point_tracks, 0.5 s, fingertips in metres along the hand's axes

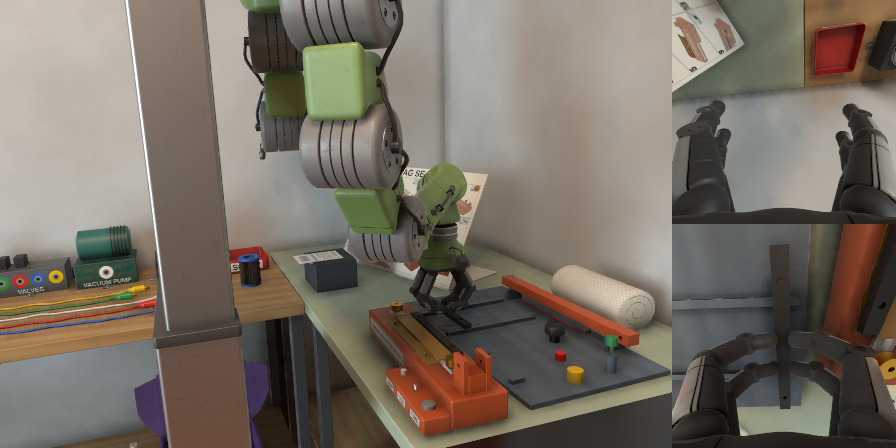R 216 174 1144, 5 97 22, -95 12 -29, 10, tips 18 -13 130, 18 12 130, -18 12 131, -18 -13 130. L -138 -211 1637, 3 89 46, -99 10 -13, 126, tips 18 74 147, 18 -74 147, -18 -74 147, -18 74 147. Base. Camera 472, -6 -97 -22
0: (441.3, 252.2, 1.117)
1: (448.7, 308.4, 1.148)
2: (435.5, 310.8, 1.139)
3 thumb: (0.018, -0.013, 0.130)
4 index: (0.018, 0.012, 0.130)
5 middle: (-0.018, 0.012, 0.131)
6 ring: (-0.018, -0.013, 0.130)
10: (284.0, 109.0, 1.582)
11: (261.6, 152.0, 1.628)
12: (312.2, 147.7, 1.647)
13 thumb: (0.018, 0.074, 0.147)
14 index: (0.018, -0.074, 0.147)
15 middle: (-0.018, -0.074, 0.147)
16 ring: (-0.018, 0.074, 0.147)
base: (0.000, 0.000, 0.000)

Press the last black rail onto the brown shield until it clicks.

0: (426.2, 242.9, 1.029)
1: (431.6, 304.3, 1.060)
2: (421.8, 305.9, 1.055)
3 thumb: (0.018, -0.007, 0.126)
4 index: (0.018, 0.000, 0.123)
5 middle: (-0.018, -0.002, 0.123)
6 ring: (-0.018, 0.002, 0.122)
10: (283.9, 108.9, 1.581)
11: (261.4, 151.8, 1.627)
12: (312.0, 147.6, 1.646)
